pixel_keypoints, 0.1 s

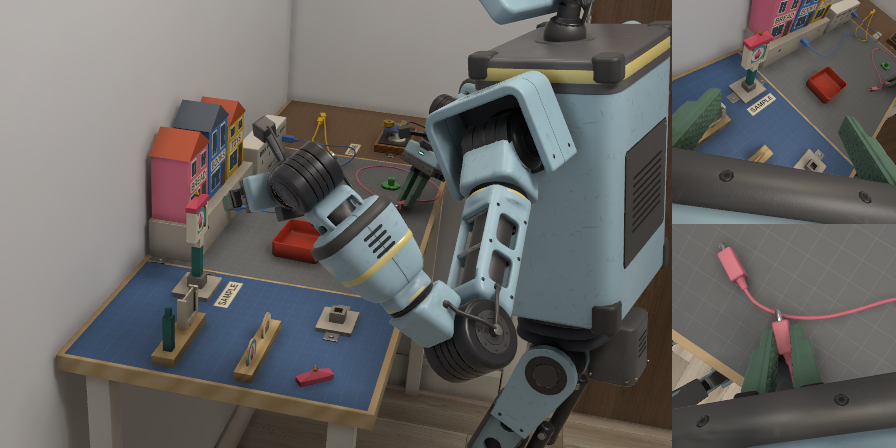R 153 -52 2025, -44 88 16, -53 -40 75, 13. L -103 -43 1387, -32 8 94, 92 -22 33, 110. Base. Camera 836, 7 -90 -43

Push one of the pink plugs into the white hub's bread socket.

R595368501573445502568440497 L452441500 B500500500
